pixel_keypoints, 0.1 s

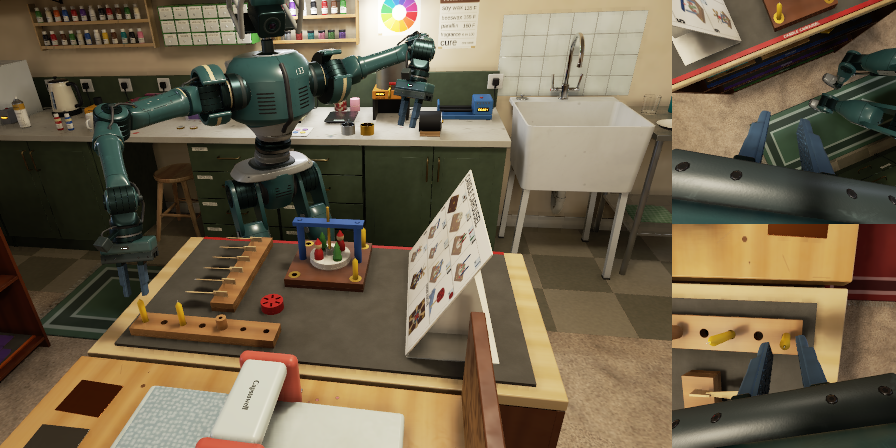R -457 151 1078, 6 97 22, -100 8 -5, 28. L 214 -305 1425, -18 95 25, -71 -30 64, 32. Base. Camera 734, -5 -88 -47

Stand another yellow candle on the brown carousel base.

R294530506 L578287500 B500500500
